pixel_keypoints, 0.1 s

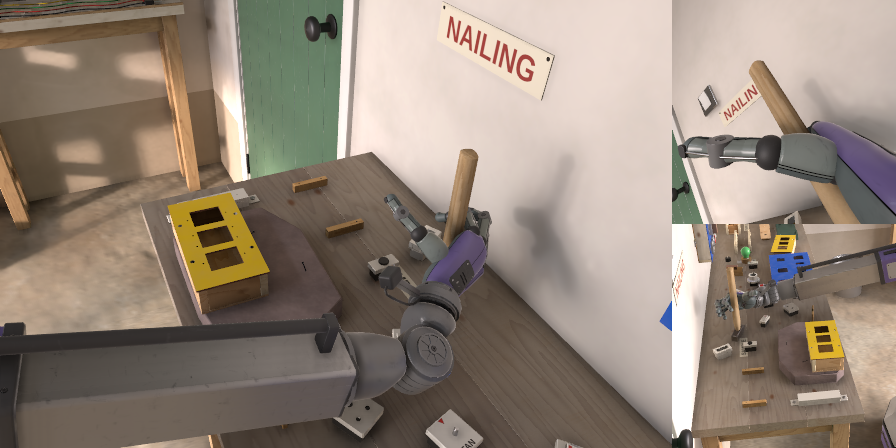R 145 -8 782, -21 -52 83, 89 -45 -5, 58, tips 105 -1 80, 21 52 108, 4 91 121, -12 82 117, -30 61 101. Base. Camera 601, 3 -79 -62

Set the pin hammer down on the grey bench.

R633563500572511500625470500t498498503i500509505m500504501r500505501l501508501 B500500500
